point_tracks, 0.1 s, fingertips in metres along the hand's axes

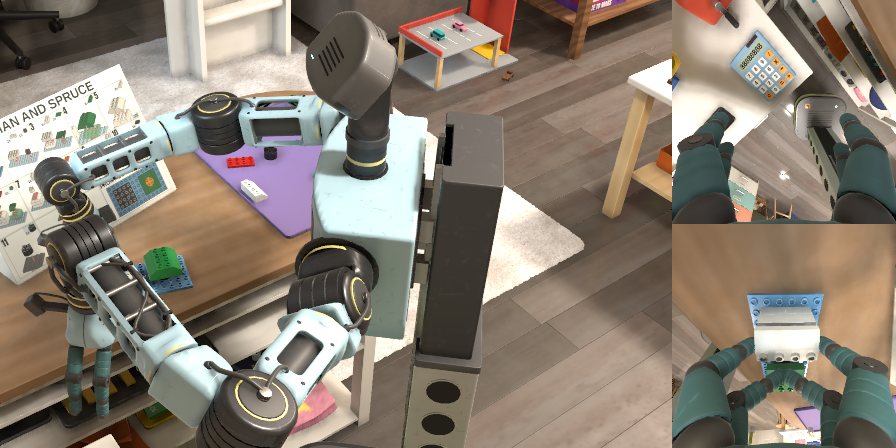R -431 71 1728, 25 66 70, -36 -61 71, 56, tips 19 -33 130, 19 39 131, -19 5 125, -19 -5 125. L -317 200 1236, -3 77 63, 14 -62 77, 112, tips 19 66 131, 19 -66 131, -19 -66 131, -19 66 131. Base. Camera 1231, 3 -78 -63
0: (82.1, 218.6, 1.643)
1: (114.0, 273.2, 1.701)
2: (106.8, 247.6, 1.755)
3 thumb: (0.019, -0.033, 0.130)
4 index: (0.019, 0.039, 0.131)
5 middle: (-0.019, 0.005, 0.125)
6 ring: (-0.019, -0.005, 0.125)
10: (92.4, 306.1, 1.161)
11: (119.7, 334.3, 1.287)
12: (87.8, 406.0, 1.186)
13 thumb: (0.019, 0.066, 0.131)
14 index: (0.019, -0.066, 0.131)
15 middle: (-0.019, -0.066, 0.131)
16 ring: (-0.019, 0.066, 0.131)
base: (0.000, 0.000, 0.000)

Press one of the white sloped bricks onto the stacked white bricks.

0: (83.0, 219.7, 1.647)
1: (114.1, 271.6, 1.709)
2: (108.3, 251.1, 1.753)
3 thumb: (0.019, 0.000, 0.119)
4 index: (0.019, -0.011, 0.111)
5 middle: (-0.019, -0.019, 0.109)
6 ring: (-0.019, 0.018, 0.109)
10: (92.6, 305.9, 1.161)
11: (119.8, 334.2, 1.287)
12: (87.9, 405.8, 1.186)
